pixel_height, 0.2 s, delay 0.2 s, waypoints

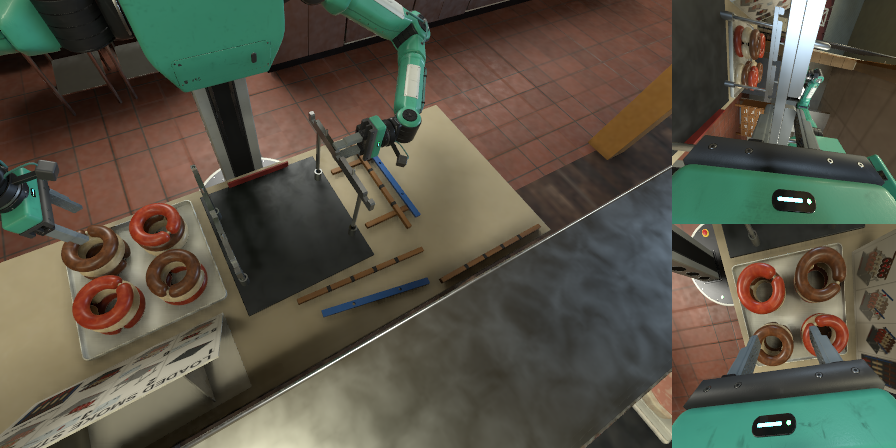R -476 609 313, 24 96 12, 47 -1 -88, 70. L 51 636 555, -88 0 -48, 1 -100 -1, 30. Base. Camera 864, 6 88 48, 100 -7 0

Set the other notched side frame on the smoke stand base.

R076222254500500500500 L338151221500500500470 B500501500
